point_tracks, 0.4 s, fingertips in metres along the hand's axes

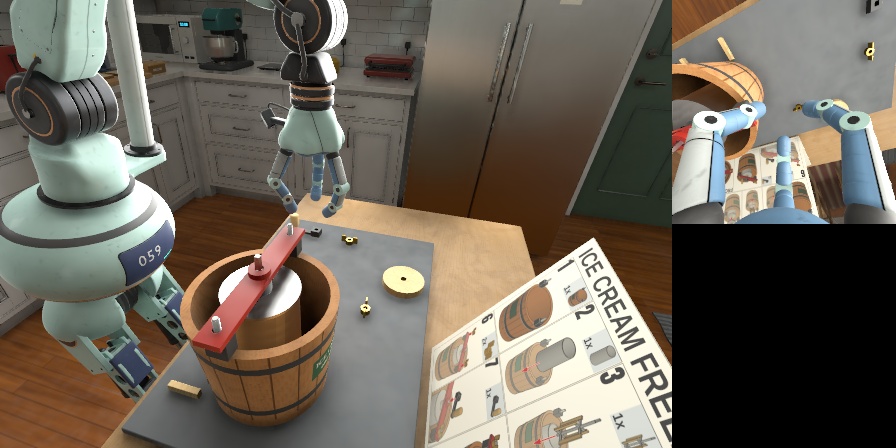R -38 -36 561, -4 85 52, 93 -16 34, 48, tips 0 -32 147, 28 16 147, -28 16 147. Base. Camera 499, 2 -85 -53
0: (311.1, 125.7, 0.498)
1: (290.2, 203.8, 0.549)
2: (330.8, 197.7, 0.572)
3 thumb: (0.000, -0.032, 0.147)
4 index: (0.028, 0.016, 0.147)
5 middle: (-0.028, 0.016, 0.147)
base: (0.000, 0.000, 0.000)

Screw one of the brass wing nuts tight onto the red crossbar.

0: (333.0, 148.8, 0.613)
1: (317.8, 214.6, 0.655)
2: (343.2, 203.2, 0.697)
